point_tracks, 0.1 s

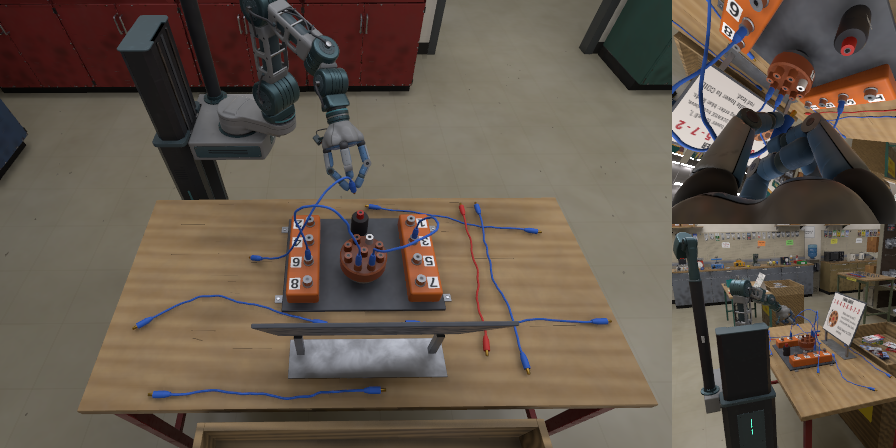R 41 -109 1010, 21 97 12, 98 -20 -6, 10, tips 0 -13 159, -15 0 130, 0 15 158, 23 0 97. Base. Camera 990, 0 -62 -78
0: (341.1, 136.6, 0.995)
1: (344.9, 183.0, 1.010)
2: (355.8, 180.7, 1.009)
3: (0.000, -0.013, 0.159)
4: (-0.015, 0.000, 0.130)
5: (0.000, 0.015, 0.158)
6: (0.023, 0.000, 0.097)
base: (0.000, 0.000, 0.000)

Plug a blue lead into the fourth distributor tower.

0: (355.1, 154.2, 1.012)
1: (358.7, 199.4, 1.019)
2: (366.0, 198.2, 1.021)
3: (0.000, 0.001, 0.151)
4: (-0.017, 0.000, 0.127)
5: (0.000, -0.003, 0.148)
6: (0.023, 0.000, 0.099)
